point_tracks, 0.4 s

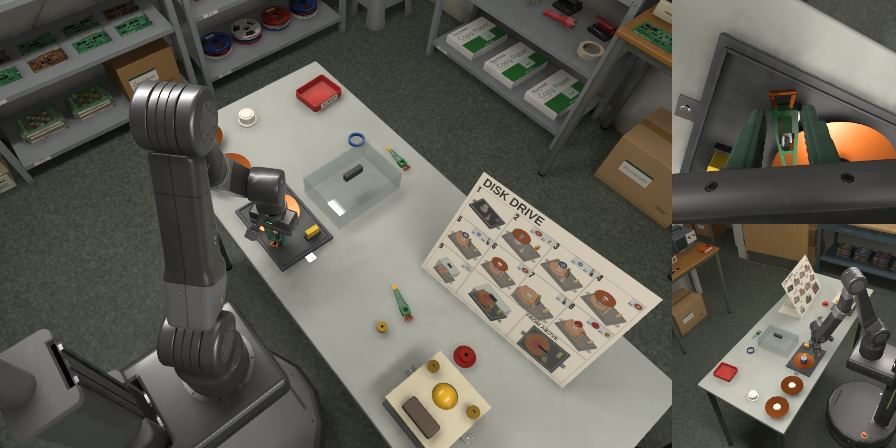R -151 35 1229, -1 53 85, -93 -32 20, 31. Base. Camera 1100, 1 -53 -85
0: (271.9, 210.9, 1.127)
1: (285.7, 239.7, 1.224)
2: (268.1, 233.3, 1.234)
base: (0.000, 0.000, 0.000)

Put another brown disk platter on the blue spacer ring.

0: (268.1, 197.9, 1.088)
1: (279.8, 228.2, 1.185)
2: (267.1, 223.6, 1.193)
